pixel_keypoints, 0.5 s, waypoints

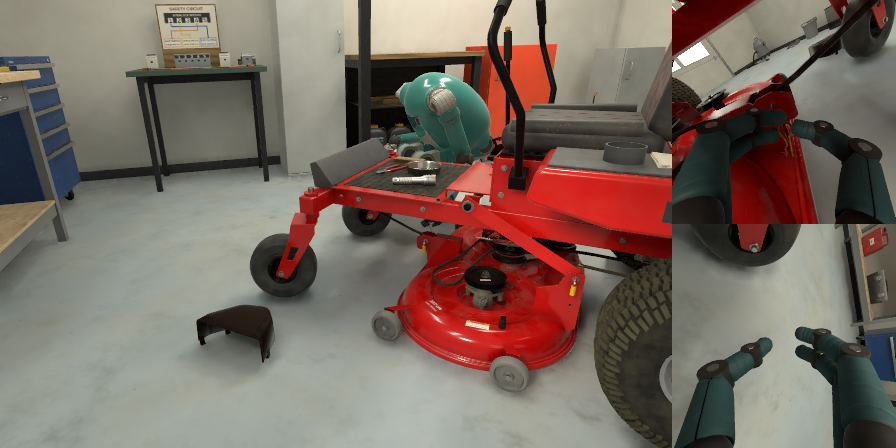R 214 -332 2584, -62 74 -27, -68 -68 -28, 25, tips 0 -22 145, 12 20 146, -12 20 146. L 429 2 1971, -48 47 -74, -71 27 64, 7, tips 0 16 130, 12 -6 130, -12 -12 131. Base. Camera 947, -3 -93 -37

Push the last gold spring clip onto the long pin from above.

L602485469593497461596497466t500496498i500500500m500507496 B500500500
